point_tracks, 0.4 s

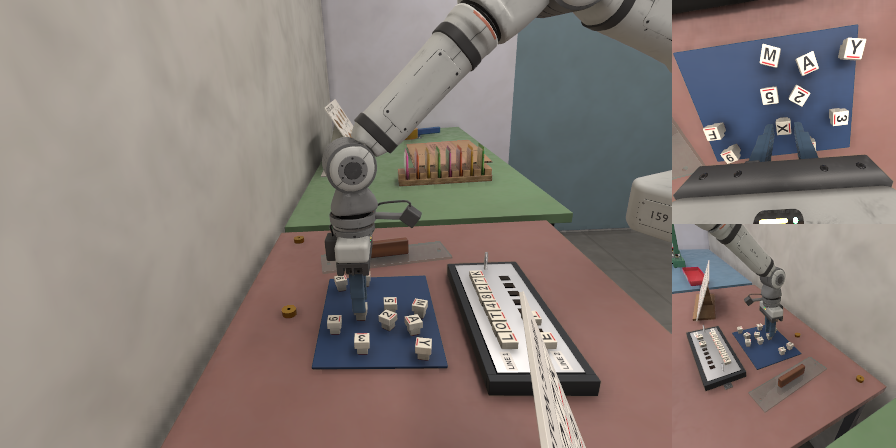R 39 122 642, 9 93 36, -13 37 -92, 28. Base. Camera 397, -9 -93 -37
0: (353.1, 230.1, 0.598)
1: (359.8, 289.8, 0.664)
2: (357.5, 306.0, 0.620)
base: (0.000, 0.000, 0.000)

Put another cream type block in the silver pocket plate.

0: (353.8, 236.1, 0.601)
1: (360.3, 294.9, 0.667)
2: (358.1, 311.4, 0.623)
base: (0.000, 0.000, -0.001)
